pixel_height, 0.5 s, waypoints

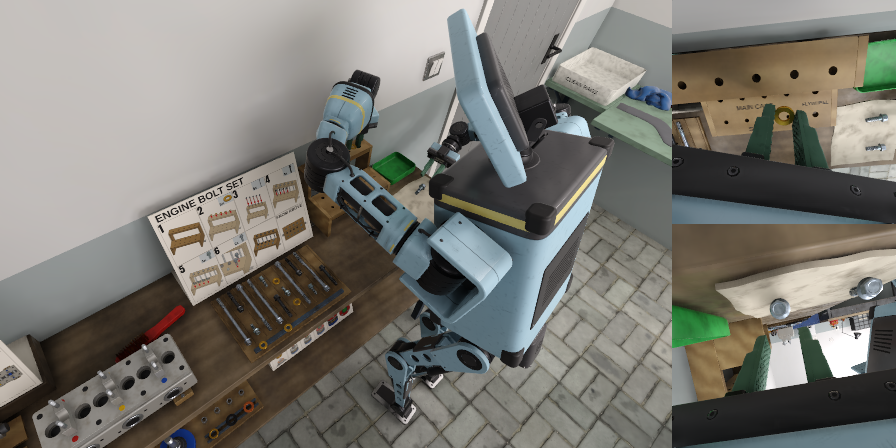R 404 947 1057, -59 42 -69, 76 -1 -65, 32. L 106 757 973, -4 100 7, 93 1 36, 20. Base. Camera 1002, 5 76 65, 100 -7 0

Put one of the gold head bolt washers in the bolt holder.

R427175055500500500500 L361135228503464500480 B500500500
